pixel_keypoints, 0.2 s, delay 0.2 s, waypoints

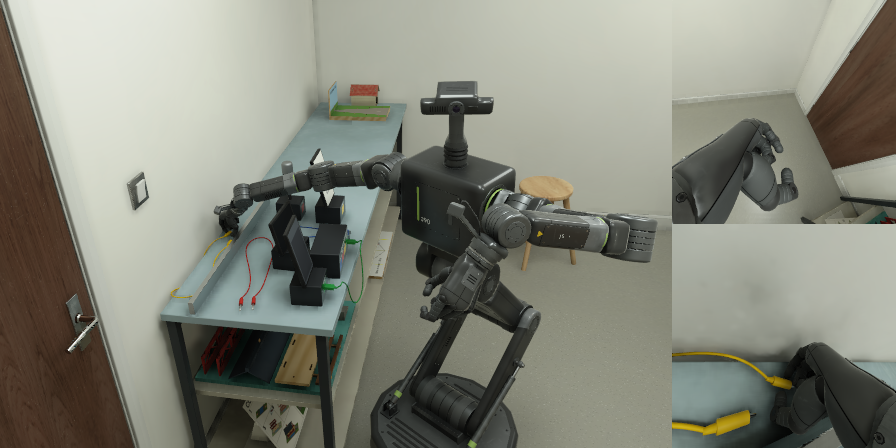R -407 44 2238, 5 88 47, -69 -31 65, 12, tips 18 28 107, 17 66 108, 6 44 74, -10 41 66, -22 39 60. L 170 157 1145, -57 45 69, 24 -71 66, 14, tips 17 -27 106, 17 -67 107, 6 -44 74, -10 -41 67, -22 -39 60. Base. Camera 1078, -5 -88 -47

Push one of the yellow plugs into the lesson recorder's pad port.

R390475500397518499391513502t500500500i500500500m500500499r501500498l501501499 L628582500586607500584627500t500500500i500500500m500500499r500500500l500500499 B500500500
